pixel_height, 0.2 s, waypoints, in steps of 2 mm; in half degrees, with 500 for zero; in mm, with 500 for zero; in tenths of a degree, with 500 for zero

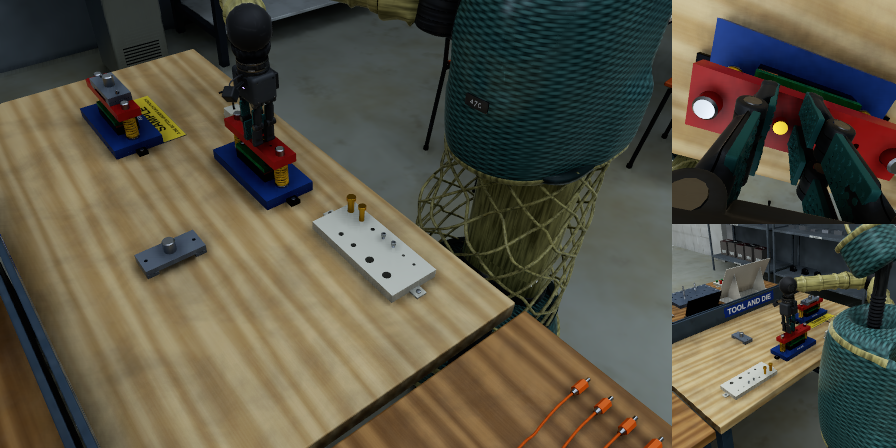R -158 679 1048, 0 100 2, -64 -1 77, 21. Base. Camera 1632, 1 67 74, 100 -1 0

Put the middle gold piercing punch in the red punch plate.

R265126488500494500500 B500500500
